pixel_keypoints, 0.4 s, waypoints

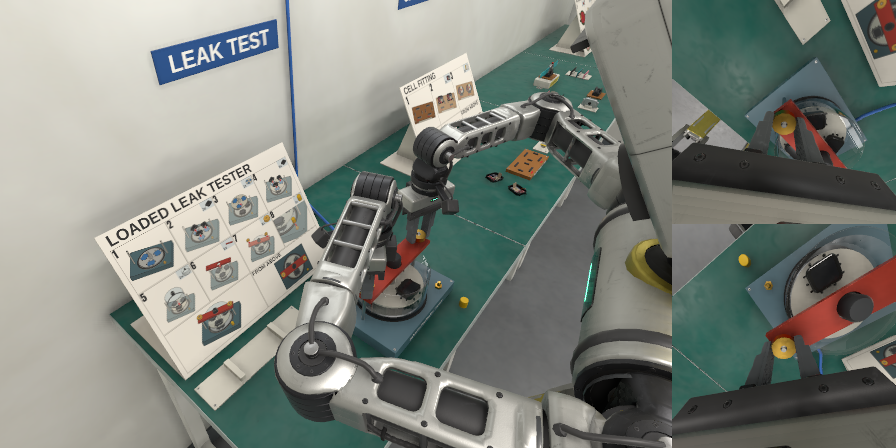R 177 21 882, -1 77 64, -85 32 -41, 29. L 57 114 767, -1 77 64, 3 -64 77, 29. Base. Camera 708, 1 -77 -64

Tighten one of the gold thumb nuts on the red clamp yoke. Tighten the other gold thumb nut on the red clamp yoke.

R589444500590516484571511516 L533517501533578495525600506
